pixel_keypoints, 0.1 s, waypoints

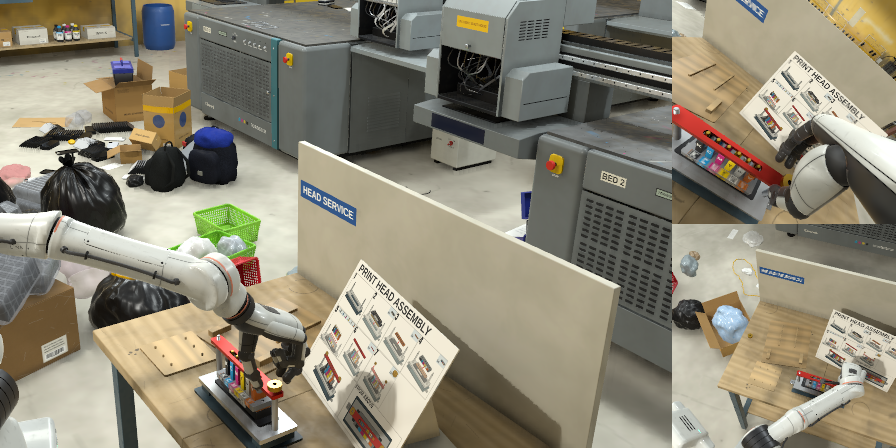R -129 303 1609, -2 92 39, 81 -21 54, 39, tips 21 36 176, 34 96 178, 9 97 178, -14 57 94, -30 56 84. Base. Camera 1055, 3 -92 -39

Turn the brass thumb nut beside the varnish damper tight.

R428653489417739490439726489t500501500i500500500m500499500r500500500l500500500 B500500500
